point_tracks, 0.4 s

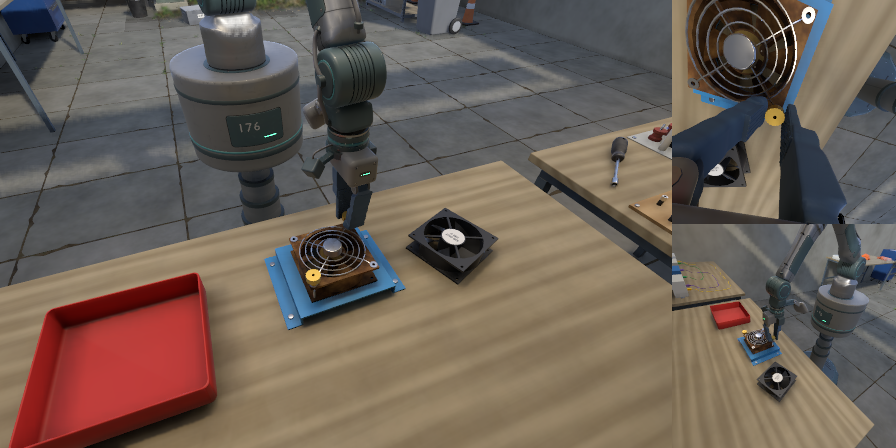R 18 -21 639, 0 73 69, -41 -63 66, 22. Camera 503, 1 -73 -68
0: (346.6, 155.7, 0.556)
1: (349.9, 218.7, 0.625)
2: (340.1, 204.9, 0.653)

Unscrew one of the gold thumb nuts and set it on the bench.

0: (343.7, 158.1, 0.552)
1: (347.1, 215.0, 0.633)
2: (336.3, 213.5, 0.635)
